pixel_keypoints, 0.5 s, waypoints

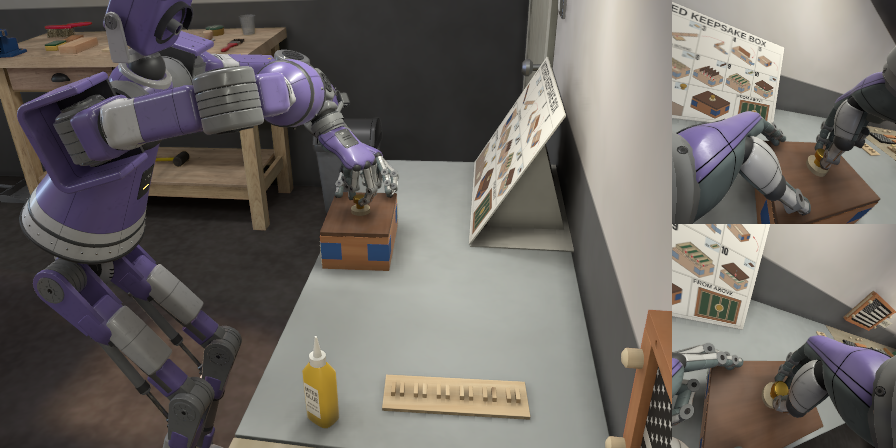R 46 -55 1255, 6 88 47, 68 31 -67, 18, tips 13 29 125, 25 62 126, 6 62 125, -10 41 57. L 58 -67 1324, -6 91 -42, -98 4 21, 89, tips 19 4 125, 23 -99 126, 9 -100 125, -10 -41 65. Base. Camera 1507, -6 -89 -46

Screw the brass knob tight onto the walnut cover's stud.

R520372501525454498521461503t505519495i498490497m500493497r500503498 L529380501502455501551452503t496500500i500501500m497501501r500500499 B500500500
